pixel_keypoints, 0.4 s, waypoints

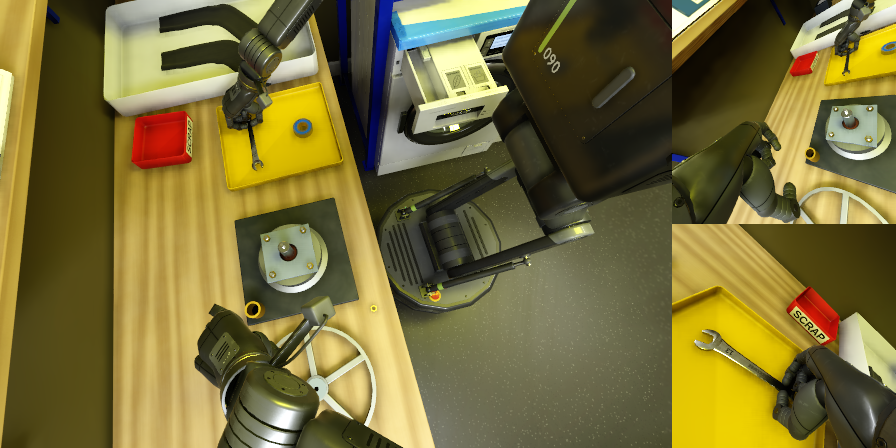R -235 -267 847, 12 29 95, -96 27 4, 1, tips 18 34 106, 19 57 108, 6 43 72, -10 40 64, -21 39 58. L -126 169 476, 6 31 95, 84 49 -21, 32, tips 15 -14 108, 16 -79 109, 6 -43 74, -10 -40 66, -22 -39 60. Base. Camera 710, -6 -31 -95

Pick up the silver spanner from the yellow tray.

R394307494415351495411353494t501502499i501497498m500500500r500500500l500500500 L386665499432676499404646500t501500500i500500500m500500500r500500500l501500500 B500500500
